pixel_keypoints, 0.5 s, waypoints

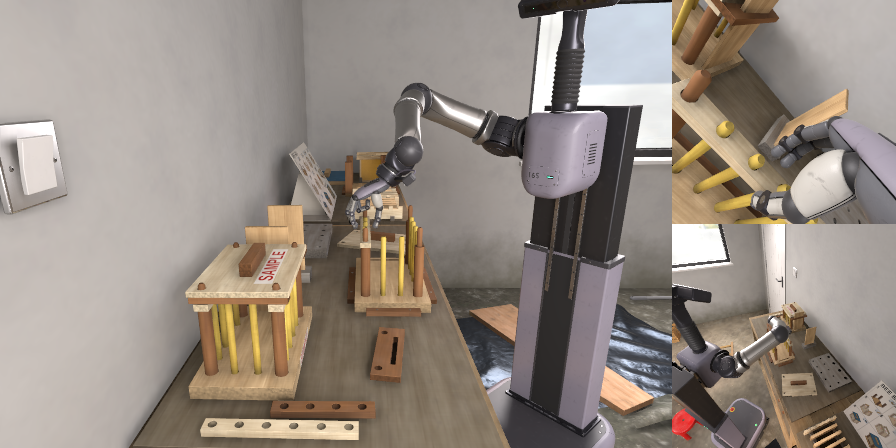R 72 -1 1065, 0 96 27, -100 -2 6, 35, tips 12 16 105, 20 63 106, 5 63 105, -8 35 49. Base. Camera 483, -2 -96 -28

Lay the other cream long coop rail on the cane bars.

R529420498541493498516493498t500499500i499499499m500501500r500499507 B500500500
